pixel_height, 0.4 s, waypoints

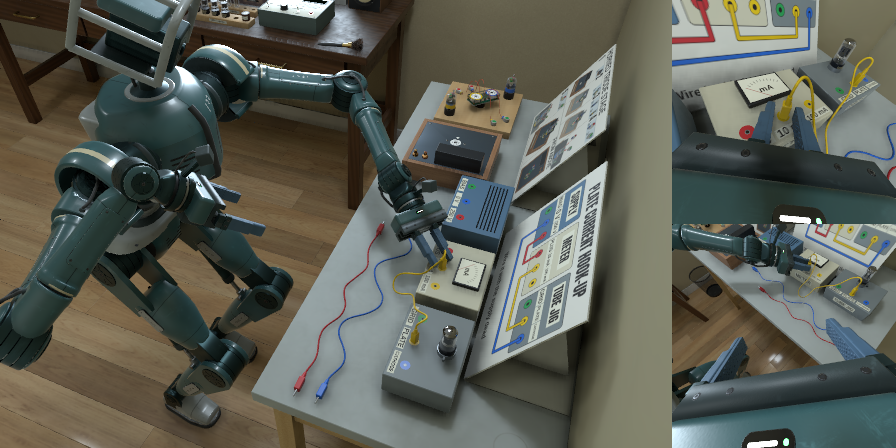R -176 696 759, 71 63 31, 48 -12 -87, 110. L 208 889 818, 43 38 -82, -89 0 -46, 26. Base. Camera 964, -1 69 72, 100 2 0

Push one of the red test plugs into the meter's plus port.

R250213266498499503460 L437254079500500500501 B500500500
